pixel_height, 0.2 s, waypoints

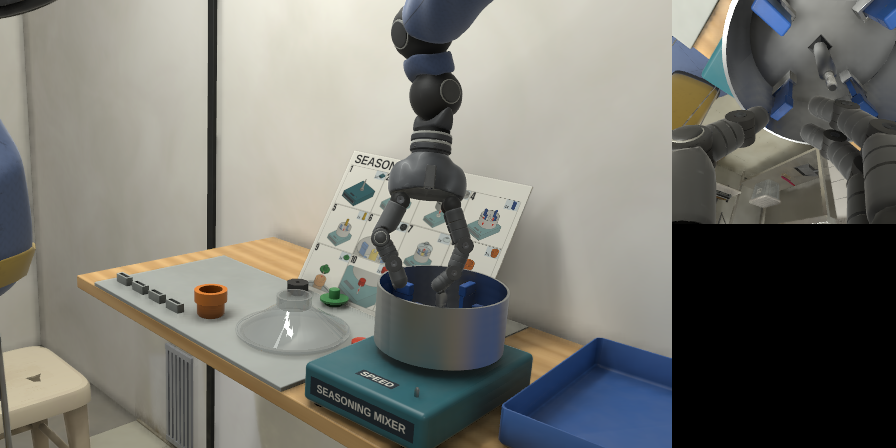R 133 330 1006, -6 94 -33, 100 4 -7, 35, tips 0 -27 177, 15 33 179, -15 29 178. Base. Camera 523, 1 25 97, 100 -5 0

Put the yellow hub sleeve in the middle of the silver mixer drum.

R418236239505540487524t500485499i500507500m500512500 B500500500
